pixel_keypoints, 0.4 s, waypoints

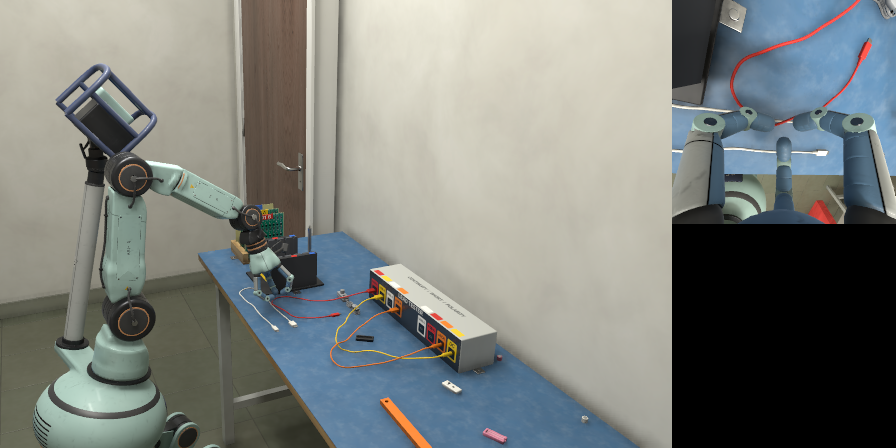R -170 211 1842, 34 91 24, 28 15 -95, 24, tips 0 -20 133, 17 10 133, -17 10 133. Base. Camera 1669, 2 -94 -34

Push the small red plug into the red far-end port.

R444522477449576481456583483t500500500i500500500m499501500 B500500500
